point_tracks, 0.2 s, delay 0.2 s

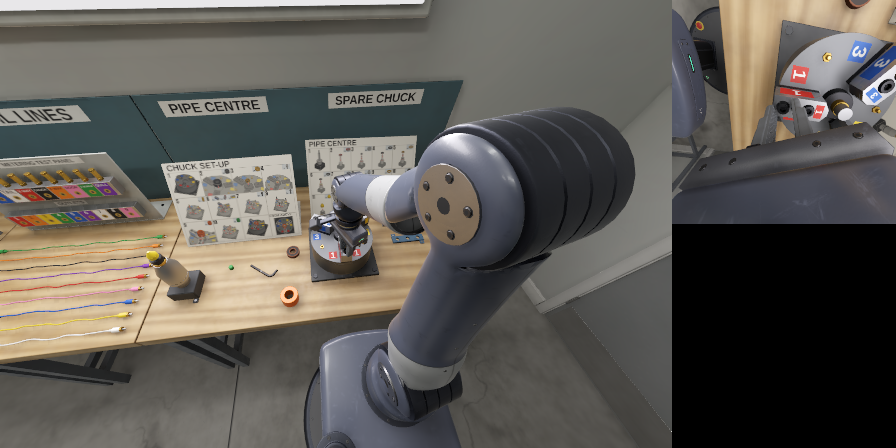R 31 71 654, 0 65 76, -55 -64 54, 24. Base. Head -5 50. Camera 699, 0 -64 -77
0: (347.3, 220.4, 0.562)
1: (349.8, 252.7, 0.642)
2: (341.3, 242.2, 0.666)
base: (0.000, 0.000, 0.000)
head: (-0.088, 0.874)

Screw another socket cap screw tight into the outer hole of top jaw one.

0: (347.3, 220.2, 0.562)
1: (348.8, 248.5, 0.651)
2: (342.6, 245.9, 0.657)
